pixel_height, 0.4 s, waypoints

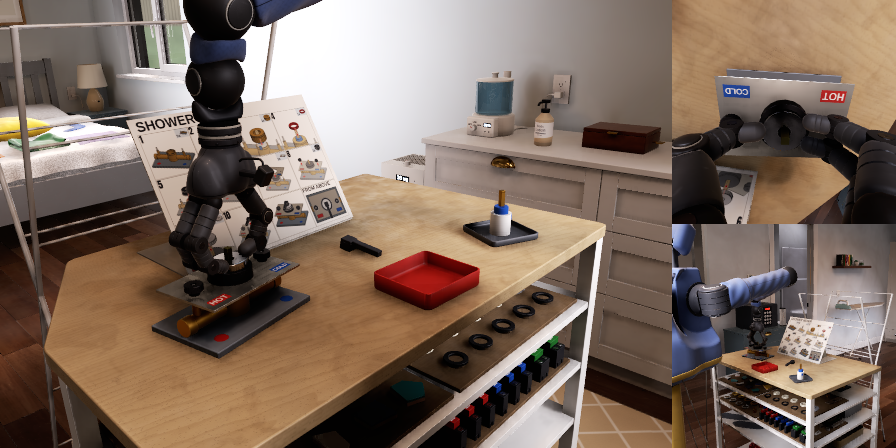R -168 333 786, -2 100 -2, -58 -3 -81, 42, tips 0 -33 158, 15 31 160, -15 31 160. Camera 420, -1 33 94, 100 4 0

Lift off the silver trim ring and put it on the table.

R228255099500500500485t500513495i500489496m500489496
